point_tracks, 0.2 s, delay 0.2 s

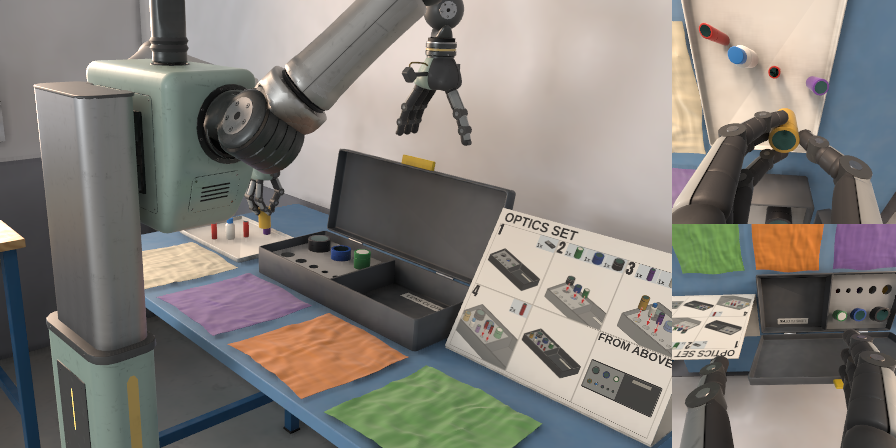R 199 -184 1389, -2 95 30, -69 -23 69, 126, tips 0 -75 145, 23 74 147, 0 74 147, -23 74 147. L -200 -44 1935, -2 95 30, 76 -18 63, 30, tips 0 25 144, 23 -5 145, 0 -23 146, -23 0 145. Base. Camera 647, 2 -95 -30
0: (438.6, 69.7, 1.353)
1: (464.4, 136.2, 1.339)
2: (406.8, 125.9, 1.439)
3: (0.000, -0.075, 0.145)
4: (0.023, 0.074, 0.147)
5: (0.000, 0.074, 0.147)
6: (-0.023, 0.074, 0.147)
10: (263.1, 165.1, 1.899)
11: (270.7, 205.8, 1.951)
12: (256.0, 208.7, 1.920)
13: (0.000, 0.025, 0.144)
14: (0.023, -0.005, 0.145)
15: (0.000, -0.023, 0.146)
16: (-0.023, 0.000, 0.145)
base: (0.000, 0.000, 0.000)

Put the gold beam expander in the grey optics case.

0: (438.7, 69.7, 1.353)
1: (464.5, 136.3, 1.339)
2: (406.9, 125.9, 1.439)
10: (267.2, 153.8, 1.848)
11: (272.6, 196.4, 1.895)
12: (262.1, 198.3, 1.873)
13: (0.000, 0.018, 0.142)
14: (0.023, -0.002, 0.144)
15: (0.000, -0.016, 0.144)
16: (-0.023, 0.001, 0.145)
